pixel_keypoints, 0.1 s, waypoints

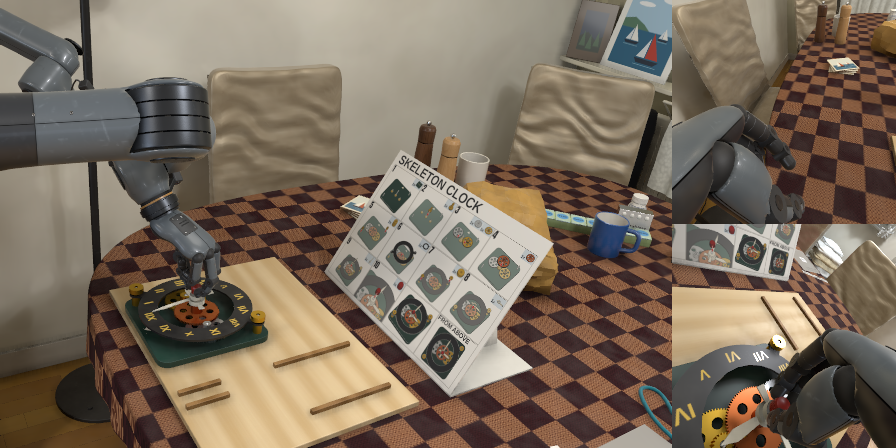R -241 104 1184, -9 89 44, 89 27 -37, 9, tips 16 34 123, 25 60 125, 6 59 124, -13 40 60. L -426 -119 1401, 36 92 14, -38 28 -88, 13, tips 16 -26 123, 25 -67 125, 6 -43 74, -13 -40 67. Base. Camera 736, 11 -89 -44

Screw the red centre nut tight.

R362495501359584502363592498t502512496i500495499m500494498r500501497 L269329501286414498298409502t500500500i499500500m500499499r500500500 B500500500
